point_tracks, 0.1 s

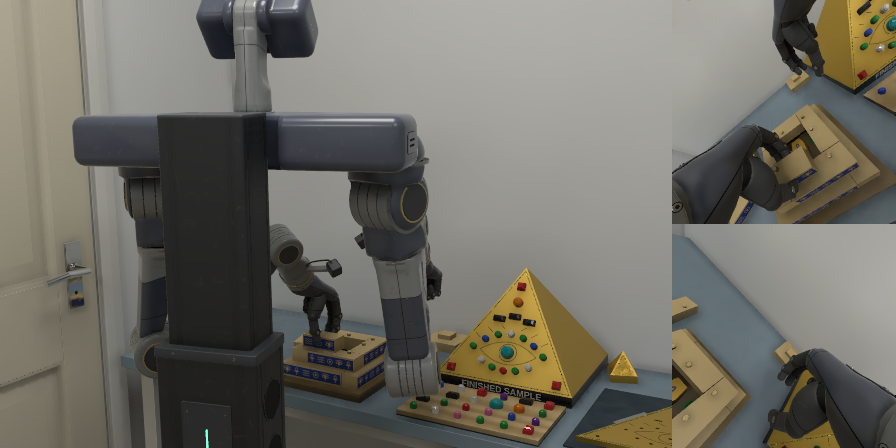R 164 187 1696, 1 98 18, 31 -18 93, 42, tips 15 18 124, 24 75 125, 6 75 125, -10 41 66, -22 39 59. L -26 227 1658, 2 98 18, -54 17 -83, 31, tips 15 -25 124, 24 -71 125, 7 -71 125, -10 -43 56, -22 -42 51. Base. Camera 1423, -2 -98 -18
0: (413.0, 256.2, 1.674)
1: (409.5, 316.0, 1.667)
2: (415.9, 307.8, 1.725)
3: (0.015, 0.018, 0.124)
4: (0.024, 0.075, 0.125)
5: (0.006, 0.075, 0.125)
6: (-0.010, 0.041, 0.066)
7: (-0.022, 0.039, 0.059)
10: (321.0, 276.8, 1.636)
11: (315.5, 337.0, 1.637)
12: (329.1, 330.1, 1.679)
13: (0.015, -0.025, 0.124)
14: (0.024, -0.071, 0.125)
15: (0.007, -0.071, 0.125)
16: (-0.010, -0.043, 0.056)
17: (-0.022, -0.042, 0.051)
base: (0.000, 0.000, 0.000)

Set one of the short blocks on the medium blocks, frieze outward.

0: (413.0, 256.2, 1.674)
1: (409.5, 316.1, 1.667)
2: (416.0, 307.7, 1.725)
5: (0.006, 0.076, 0.125)
6: (-0.010, 0.041, 0.065)
7: (-0.021, 0.039, 0.059)
10: (321.0, 276.8, 1.636)
11: (314.9, 337.2, 1.635)
12: (329.5, 329.8, 1.681)
13: (0.015, -0.023, 0.124)
14: (0.023, -0.074, 0.125)
15: (0.007, -0.074, 0.125)
17: (-0.021, -0.042, 0.051)
